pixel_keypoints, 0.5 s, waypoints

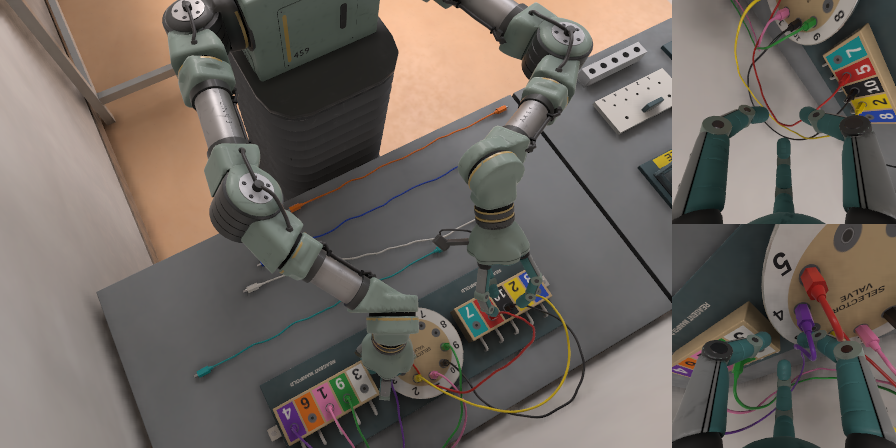R 93 292 933, 2 64 77, 82 43 -38, 35, tips 0 -25 147, 22 13 147, -22 13 147. L 283 128 825, 21 89 41, -20 -37 91, 41, tips 0 29 146, 25 -14 147, -25 -15 146. Base. Camera 1868, 0 -35 -94

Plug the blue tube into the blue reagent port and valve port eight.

R548676472533709474555730476t500500500i500500500m500500500 L658519500654597503674626497t500500500i500500500m500500500 B500500500
